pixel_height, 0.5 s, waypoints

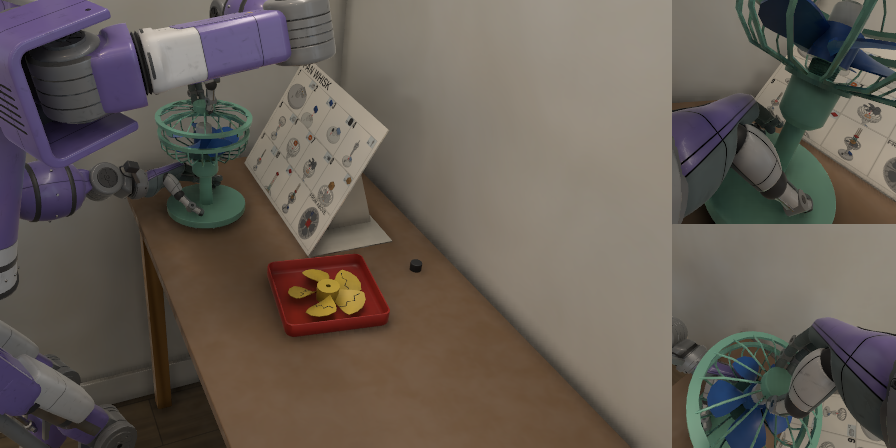R -226 565 1327, 0 100 0, -56 0 83, 36, tips 16 19 124, 24 70 126, 6 70 126, -10 42 58. L -224 781 1323, 86 49 -9, -21 19 -96, 96, tips 18 6 123, 21 -106 124, 4 -106 125, -12 -107 122. Base. Camera 822, 4 53 85, 100 -7 0

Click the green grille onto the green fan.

R202111232503500498486t501507499i499495499m500496499r500501498 L206197036500500501500t492501499m500500500r497503500 B500500500
